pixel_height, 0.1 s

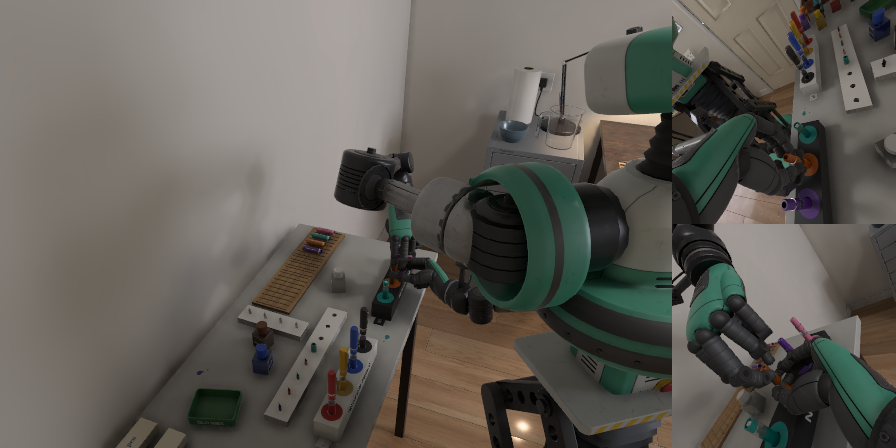R 143 767 988, -95 21 22, 22 -1 97, 7, tips 16 36 124, 24 58 125, 6 58 125, -11 43 56, -22 42 51. L 142 729 993, 1 100 -1, -11 1 99, 18, tips 15 -31 124, 24 -64 125, 6 -64 125, -10 -41 63, -21 -39 57. Base. Camera 840, 0 54 84, 100 0 0

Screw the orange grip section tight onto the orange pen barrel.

R394272073500500500493t502525489i498490496m499486494r500500500l500500500 L394258111500464500503t500501500i500499500m500499500r500500502l500500502 B500500500
